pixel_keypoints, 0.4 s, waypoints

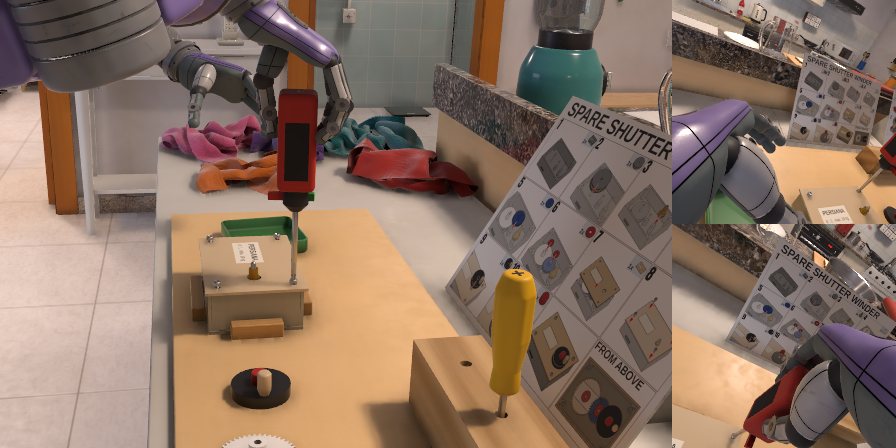R -40 -105 889, -6 94 33, 100 5 6, 35, tips 15 20 124, 22 71 125, 4 71 125, -12 71 122. L -150 -148 1147, 15 79 -60, -98 4 -19, 85, tips 15 3 125, 21 -97 125, 4 -97 126, -13 -97 122. Base. Camera 445, 3 -94 -33

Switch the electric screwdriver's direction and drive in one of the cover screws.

R468188500444355500481358499t502543482i498474491m500487496r500493498 L389258500359343500430341500t500499500i500500501m500500500r500500500 B500500500
